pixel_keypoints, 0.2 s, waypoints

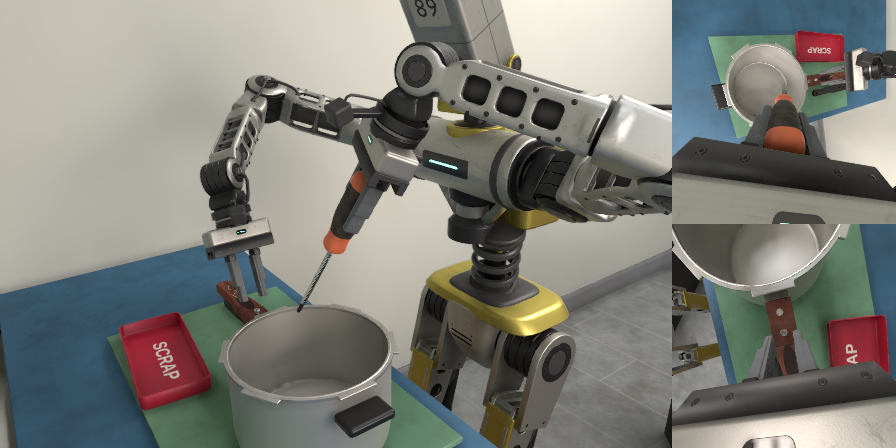R -147 120 970, 25 97 0, -84 22 -50, 26. L 19 -13 728, -41 77 49, -15 -58 80, 35. Base. Camera 611, -3 -94 -35

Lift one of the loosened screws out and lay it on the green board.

R404501479430596492406607492 L555367499511468494516498505 B500500500
